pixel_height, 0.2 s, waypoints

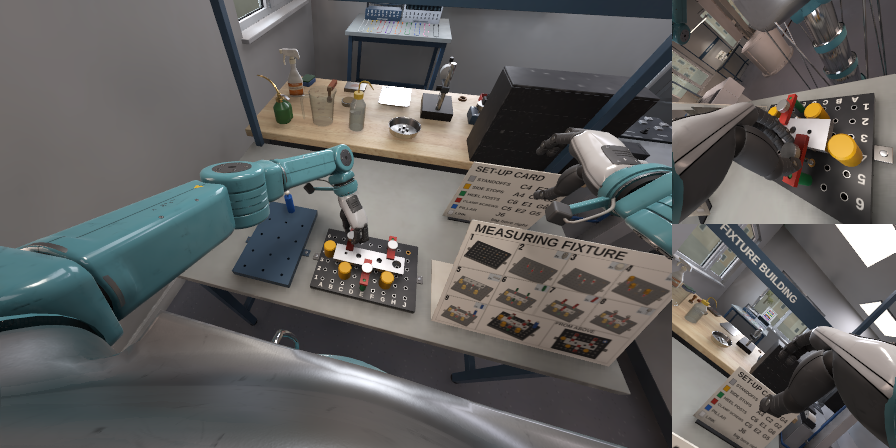R 378 276 322, 14 83 54, 20 -56 80, 65, tips 15 6 125, 24 87 125, 7 87 126. L 48 560 375, 0 100 0, -57 0 82, 22, tips 17 -28 125, 24 -65 125, 6 -65 125. Base. Head 14 53. Camera 660, 0 80 60, 100 0 0

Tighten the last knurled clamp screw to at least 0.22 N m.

R545171384500500500501t500500500i500500500m500500500 L351234100500482500501t500501500i500499500m500499500 B500500500
